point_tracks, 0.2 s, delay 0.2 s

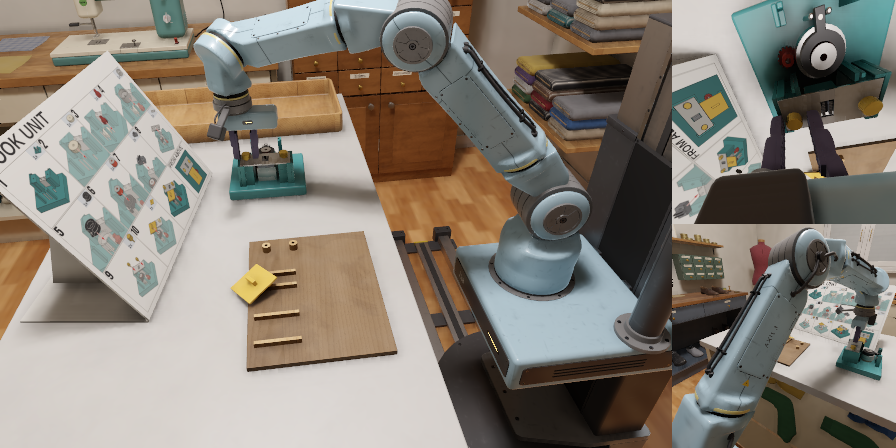R -184 -138 973, 2 81 59, 100 -6 4, 24. Camera 542, -3 -81 -59
0: (229.9, 90.8, 0.903)
1: (227.5, 151.6, 0.972)
2: (250.3, 150.4, 0.974)

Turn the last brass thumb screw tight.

0: (231.1, 92.6, 0.895)
1: (232.5, 157.8, 0.952)
2: (248.4, 148.5, 0.980)
